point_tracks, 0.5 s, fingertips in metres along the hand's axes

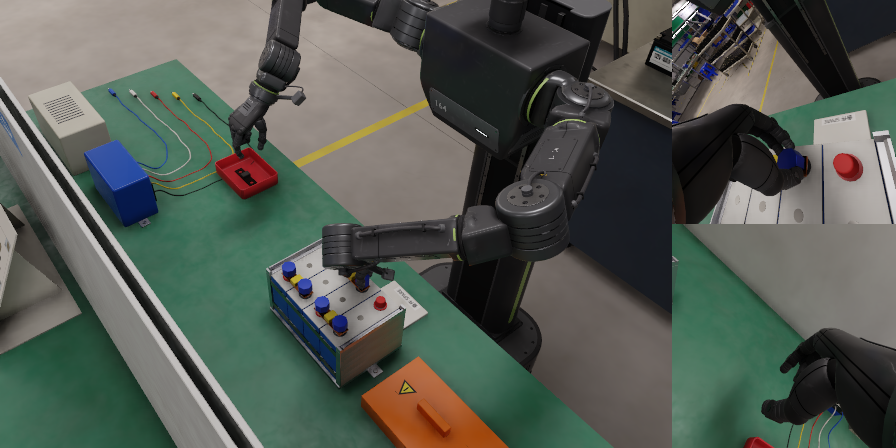R -185 -161 1350, 0 71 71, -79 43 -43, 22, tips 12 15 105, 13 63 105, 5 36 62, -8 34 55, -18 33 50. L 52 102 1178, -1 72 70, -32 66 -68, 19, tips 14 -24 104, 20 -55 104, 5 -57 105, -8 -36 47, -18 -35 43. Base. Camera 1055, 0 -71 -71
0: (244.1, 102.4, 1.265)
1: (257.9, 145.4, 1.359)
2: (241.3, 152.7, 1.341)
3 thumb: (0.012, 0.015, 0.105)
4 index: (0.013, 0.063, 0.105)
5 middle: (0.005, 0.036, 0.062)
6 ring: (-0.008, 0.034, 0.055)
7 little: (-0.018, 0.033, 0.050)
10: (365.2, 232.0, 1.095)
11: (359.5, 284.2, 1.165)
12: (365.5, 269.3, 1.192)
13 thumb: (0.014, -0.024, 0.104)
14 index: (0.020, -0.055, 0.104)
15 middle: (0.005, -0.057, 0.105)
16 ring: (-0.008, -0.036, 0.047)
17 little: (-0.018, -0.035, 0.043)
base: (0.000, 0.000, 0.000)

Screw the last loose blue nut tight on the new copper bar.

0: (243.7, 102.0, 1.266)
1: (257.6, 145.1, 1.359)
2: (241.0, 152.5, 1.341)
4 index: (0.012, 0.063, 0.105)
7 little: (-0.017, 0.033, 0.049)
10: (363.4, 231.6, 1.094)
11: (357.2, 279.4, 1.172)
12: (365.4, 272.2, 1.185)
13 thumb: (0.010, -0.038, 0.100)
14 index: (0.020, -0.051, 0.104)
15 middle: (0.005, -0.050, 0.103)
16 ring: (-0.009, -0.036, 0.046)
